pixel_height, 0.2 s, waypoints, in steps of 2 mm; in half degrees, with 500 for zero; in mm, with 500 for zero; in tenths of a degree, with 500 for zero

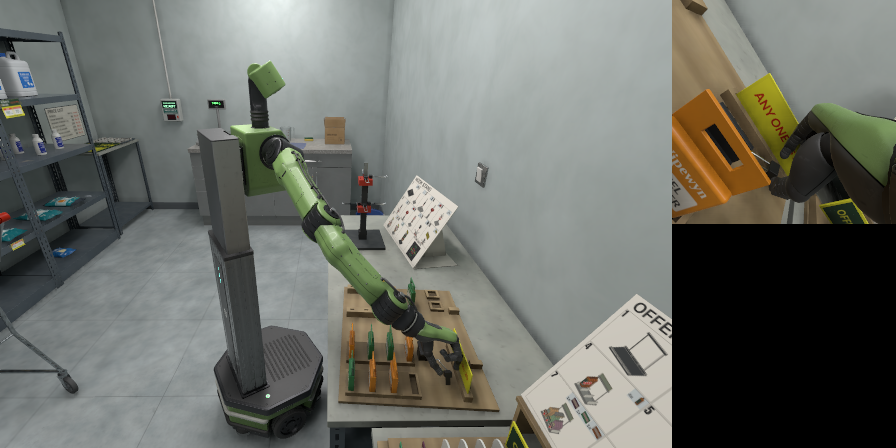R 287 675 619, 27 89 -37, 96 -22 18, 16, tips 15 25 124, 15 68 126, 7 44 74, -10 40 66. Base. Camera 1579, 0 42 91, 100 -1 0

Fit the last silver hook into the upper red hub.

R446370446500500500500t500501500i500500500m500500500r500500500 B500500500
